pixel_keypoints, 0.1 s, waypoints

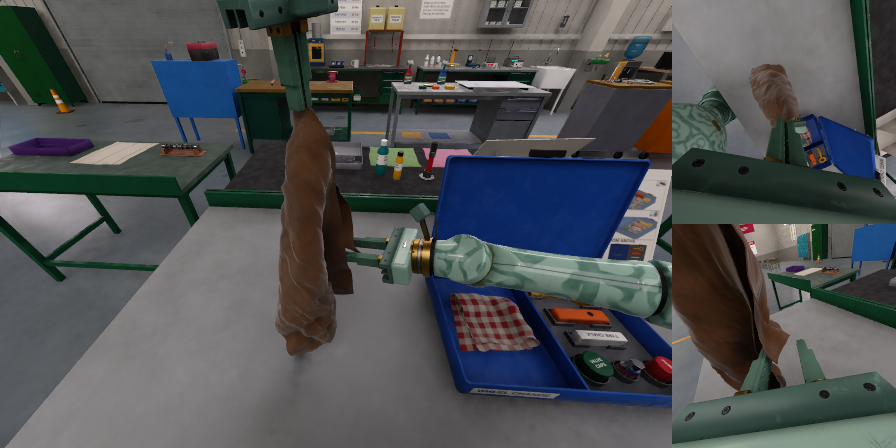R 37 53 497, -88 -4 48, 42 -56 71, 36. L -45 -153 292, 7 69 72, 63 -59 51, 2. Base. Head 4 38. Camera 582, 0 -79 -62

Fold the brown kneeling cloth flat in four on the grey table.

R577539483513540495520521476 L438113500468308496457314504 B500500500 E500500
